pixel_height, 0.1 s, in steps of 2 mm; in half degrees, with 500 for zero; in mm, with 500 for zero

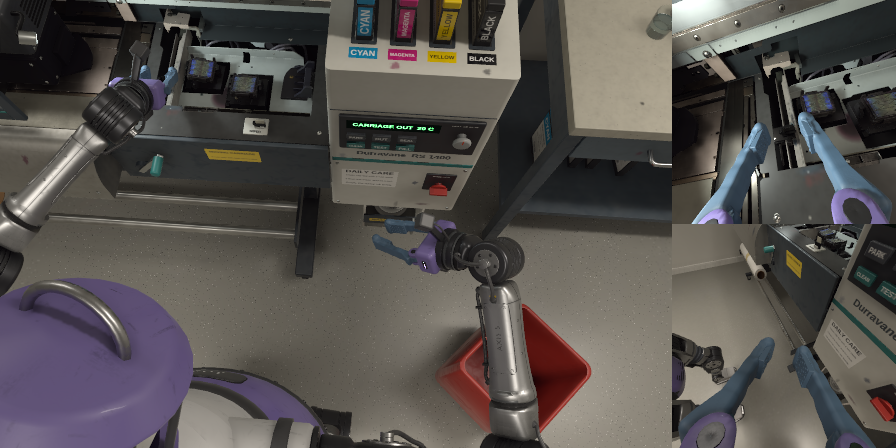R 78 915 306, -75 53 38, 57 23 79, 25. L -357 872 617, 6 61 79, 100 0 -8, 37. Camera 1873, -1 94 34, 100 2 0

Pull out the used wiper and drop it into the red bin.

R386234479 L161076492500500500500
